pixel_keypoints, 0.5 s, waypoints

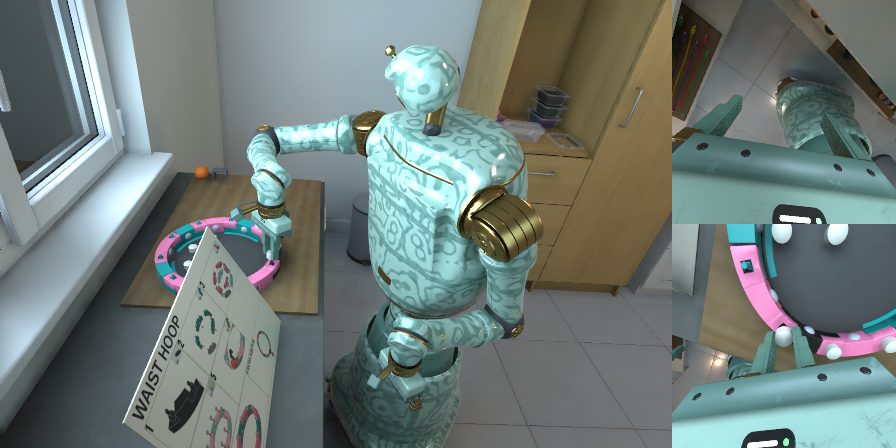R -168 73 1086, -8 84 54, -65 -46 60, 23. L 132 400 955, -8 83 55, -45 -52 73, 110. Base. Camera 1533, 8 -83 -54

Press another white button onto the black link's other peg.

R436485503437546509433540496 L565709500542727500573797500 B500500500
